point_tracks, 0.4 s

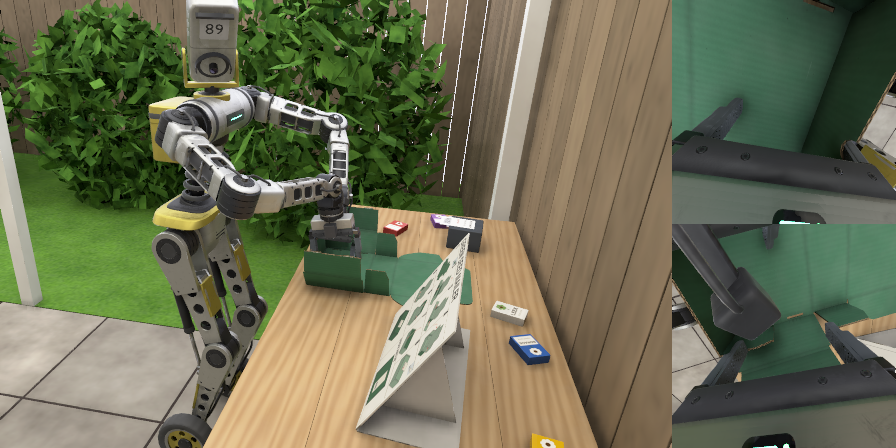R 5 92 1438, 13 92 36, 97 -5 -23, 109. L -14 115 1588, -9 96 26, -98 -13 13, 109. Base. Camera 749, 5 -92 -39
0: (331.0, 216.1, 1.395)
1: (314.4, 256.9, 1.453)
2: (359.5, 255.4, 1.423)
10: (334.2, 222.8, 1.556)
11: (310.1, 257.3, 1.596)
12: (351.4, 263.3, 1.579)
base: (0.000, 0.000, 0.000)

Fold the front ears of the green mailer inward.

0: (338.2, 214.7, 1.385)
1: (318.8, 255.0, 1.442)
2: (365.0, 255.1, 1.417)
10: (335.4, 226.9, 1.561)
11: (311.2, 260.7, 1.601)
12: (350.6, 267.4, 1.585)
